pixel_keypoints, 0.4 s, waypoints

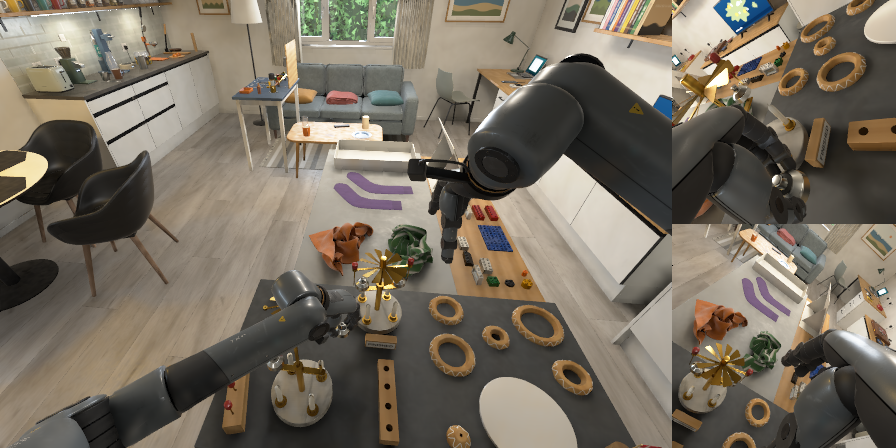R 175 8 487, 0 79 61, 17 -61 78, 96, tips 17 -13 122, 29 106 123, 6 107 125, -18 107 121. L 17 254 740, 2 77 63, -82 37 -43, 26, tips 17 -23 124, 25 -65 125, 6 -66 124, -13 -41 57. Base. Camera 791, 0 -79 -62

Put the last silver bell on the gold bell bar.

R625405499610543499602476499 L489636333485692352497679349t502483496i499510497m500507498r500499499 B500500500
